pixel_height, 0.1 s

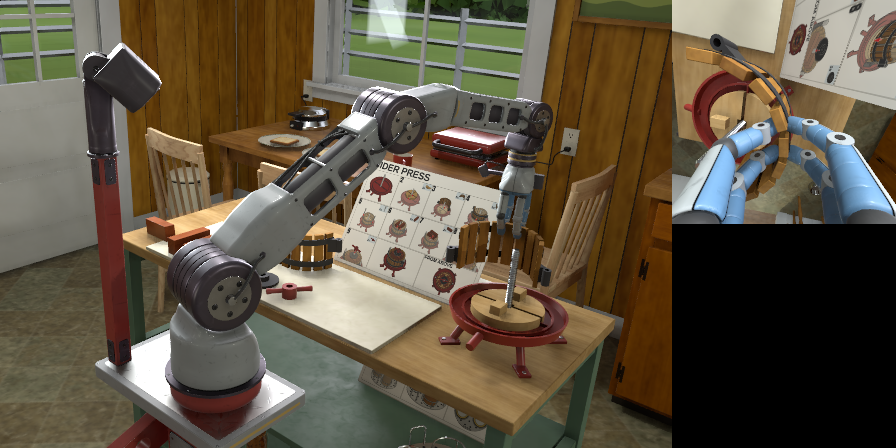R 415 538 1409, -2 100 -4, 44 5 90, 2, tips 18 -9 146, 18 8 145, -18 8 145, -18 -12 146. Base. Camera 759, 2 36 93, 100 -4 0

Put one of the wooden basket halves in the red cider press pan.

R528238210496522501498t501530480i499462474m499460470r499541470 B500500500
